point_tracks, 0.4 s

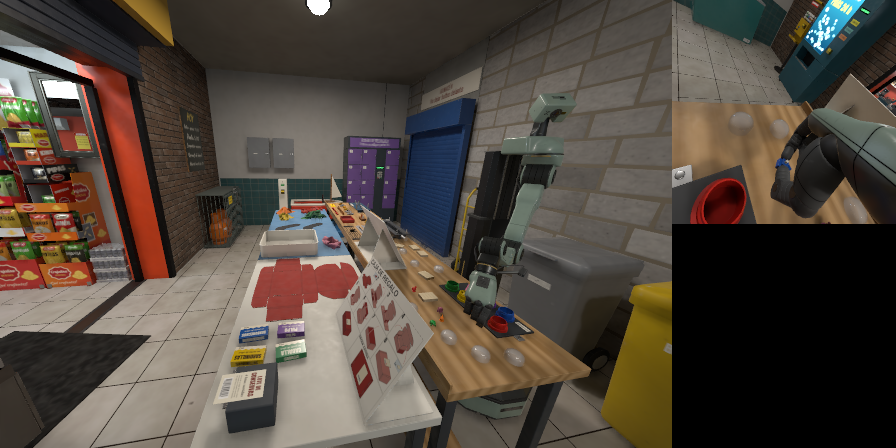R 482 332 752, -2 96 28, -64 20 -74, 3, tips 22 38 129, 24 67 131, 8 53 79, -13 50 70. Base. Camera 565, 2 -96 -28
0: (486.0, 290.4, 0.719)
1: (479.0, 320.0, 0.760)
2: (477.8, 323.6, 0.744)
3: (0.022, 0.038, 0.129)
4: (0.024, 0.067, 0.131)
5: (0.008, 0.053, 0.079)
6: (-0.013, 0.050, 0.070)
base: (0.000, 0.000, 0.000)

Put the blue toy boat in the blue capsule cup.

0: (503.3, 282.5, 0.758)
1: (495.9, 311.1, 0.799)
2: (495.2, 314.0, 0.784)
3: (0.023, 0.043, 0.127)
4: (0.025, 0.064, 0.129)
5: (0.008, 0.053, 0.078)
6: (-0.013, 0.051, 0.069)
